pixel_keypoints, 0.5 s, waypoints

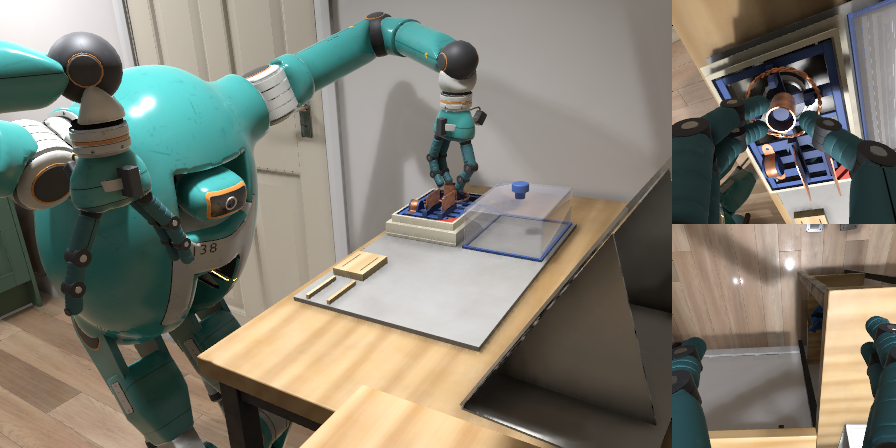R -239 58 682, 8 93 35, 57 -33 75, 126, tips 0 -75 146, 12 74 147, -12 74 147. L 232 -86 1167, 3 91 40, 55 32 -77, 25, tips 0 21 146, 12 -20 147, -12 -21 147. Base. Camera 437, -8 -93 -35

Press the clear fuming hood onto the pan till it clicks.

R274426500 L650315435657417432633405444t500508500i500492500m500493500 B500500500
